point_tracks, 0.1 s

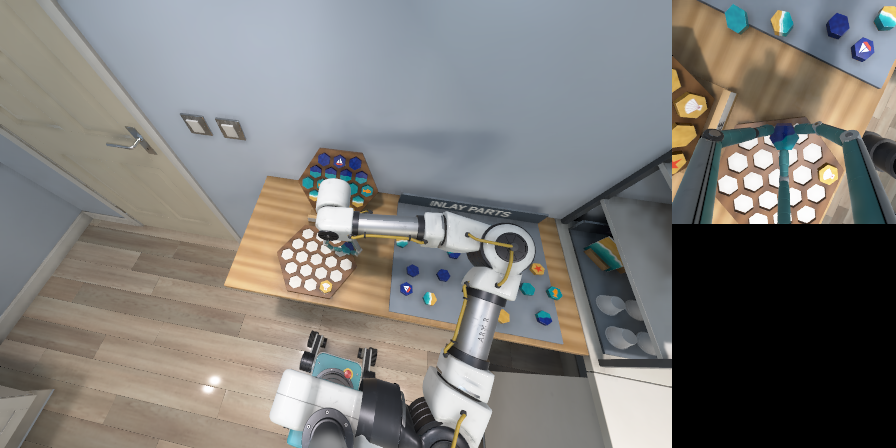R 39 78 859, 15 48 86, -28 86 -43, 35, tips 0 -23 199, 21 12 199, -21 12 199. Base. Camera 879, 0 -47 -88
0: (342.0, 229.9, 0.756)
1: (348.6, 238.9, 0.871)
2: (344.4, 253.6, 0.847)
3: (0.000, -0.023, 0.199)
4: (0.021, 0.012, 0.199)
5: (-0.021, 0.012, 0.199)
base: (0.000, 0.000, 0.000)

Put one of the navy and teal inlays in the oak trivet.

0: (321.4, 225.0, 0.768)
1: (325.5, 236.1, 0.883)
2: (325.8, 246.7, 0.864)
3: (0.000, -0.014, 0.196)
4: (0.008, 0.005, 0.195)
5: (-0.008, 0.005, 0.195)
